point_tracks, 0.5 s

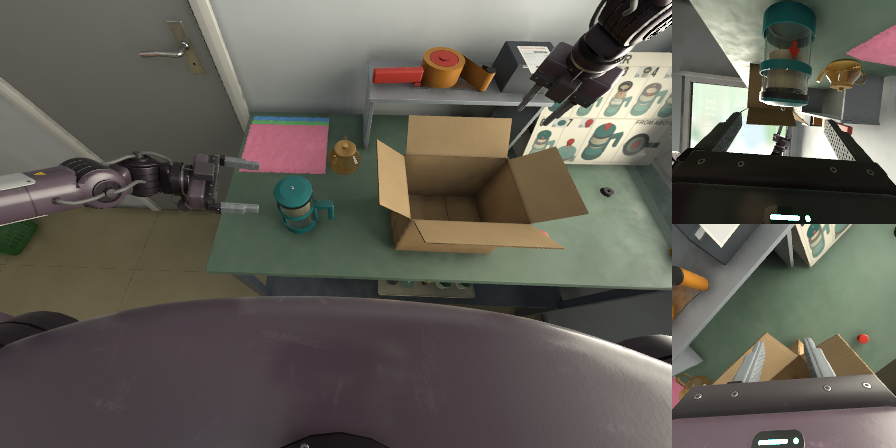R 431 -242 527, 11 22 97, 75 62 -23, 50. L -187 -86 555, 93 4 37, -14 -88 45, 108. Base. Camera 1431, 0 -46 -89
0: (584.7, 62.6, 0.411)
1: (520.5, 102.2, 0.535)
2: (551.2, 119.0, 0.519)
10: (191.6, 179.5, 0.511)
11: (252.7, 163.4, 0.584)
12: (251.9, 209.3, 0.526)
base: (0.000, 0.000, 0.000)

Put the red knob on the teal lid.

0: (627.7, 93.1, 0.443)
1: (558.3, 126.5, 0.566)
2: (588.2, 143.8, 0.547)
10: (191.8, 179.5, 0.511)
11: (252.9, 163.5, 0.584)
12: (252.1, 209.4, 0.526)
